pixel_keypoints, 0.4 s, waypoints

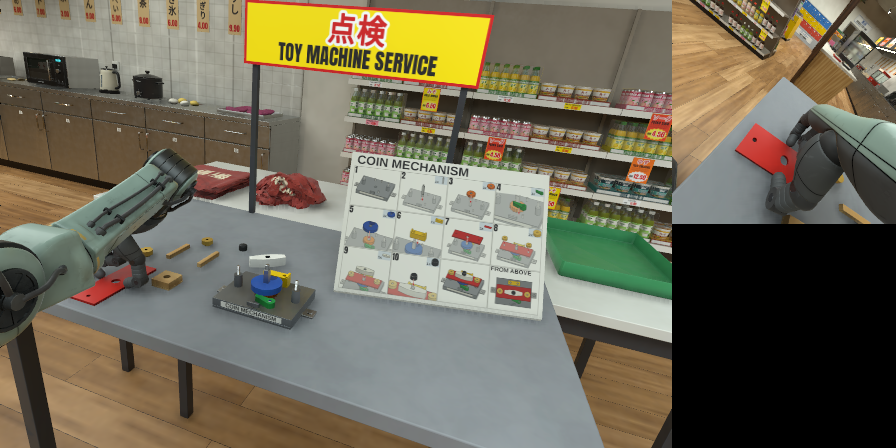R -423 112 760, -10 93 36, -94 -21 26, 31, tips 22 22 131, 21 90 132, 8 53 80, -13 51 71. Base. Camera 419, 10 -93 -35

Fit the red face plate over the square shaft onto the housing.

R274493496288583499273576494t500510498i501491498m500500496r500501497 B500500500
